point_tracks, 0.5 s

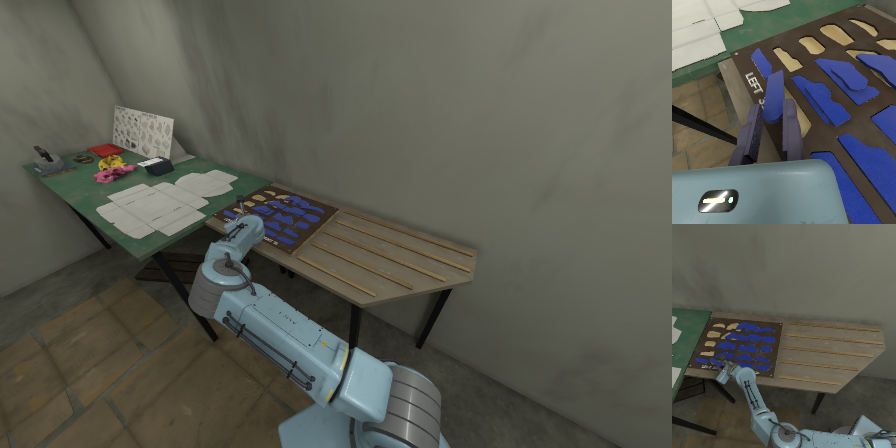R -384 -28 927, -49 -25 84, 82 -46 34, 23. Head -26 38. Camera 619, 0 -79 -62
0: (246.8, 223.5, 0.826)
1: (237.1, 218.7, 0.919)
2: (247.2, 214.0, 0.934)
head: (-0.455, 0.663)

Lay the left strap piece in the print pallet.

0: (267.5, 227.5, 0.807)
1: (257.2, 221.4, 0.903)
2: (265.9, 217.4, 0.915)
